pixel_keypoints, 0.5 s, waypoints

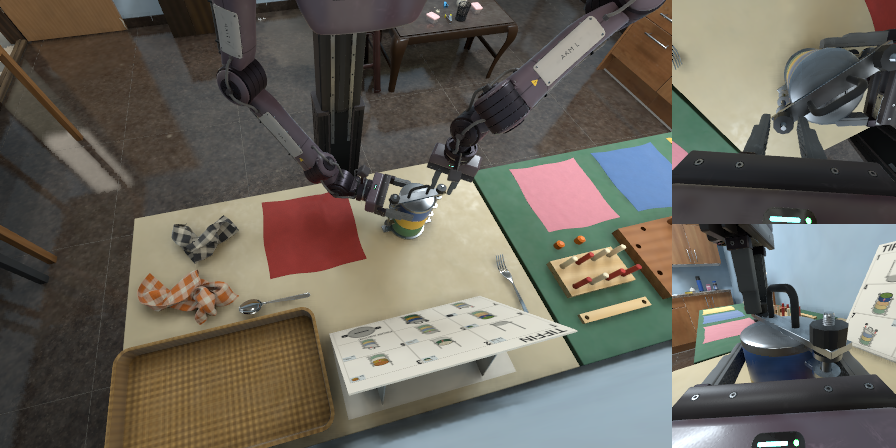R 210 -62 878, 95 26 -15, -30 82 -49, 95. L 282 -99 843, -1 51 86, -90 -37 21, 33. Base. Camera 844, 1 -51 -86

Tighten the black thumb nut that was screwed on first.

R533450500578444498571489502 L619396500601441495608445504 B500500500
